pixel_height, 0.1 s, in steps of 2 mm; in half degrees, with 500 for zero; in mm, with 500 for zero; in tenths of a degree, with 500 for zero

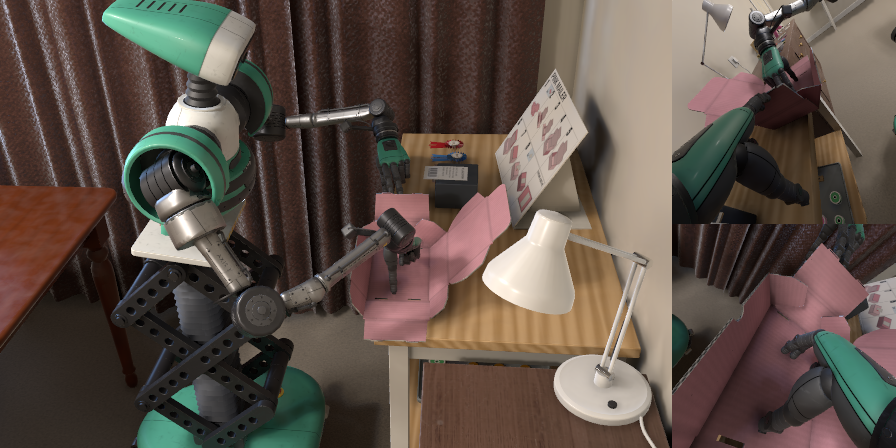R 86 982 1376, 2 100 2, 16 -2 99, 90, tips 15 -8 124, 23 97 126, 6 98 124, -10 41 65, -22 40 59. L 88 925 1653, 4 96 -27, -13 28 95, 96, tips 15 5 125, 26 -143 96, 4 -148 108, -10 -40 66, -22 -39 60. Base. Camera 1798, -3 52 85, 100 5 0

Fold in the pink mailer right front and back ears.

R395280399500500502496t500505501i500501500m500500501r500500499l500500500 L393182451512506501500t500500500i500500500m501495494r500501501l500500500 B500500500
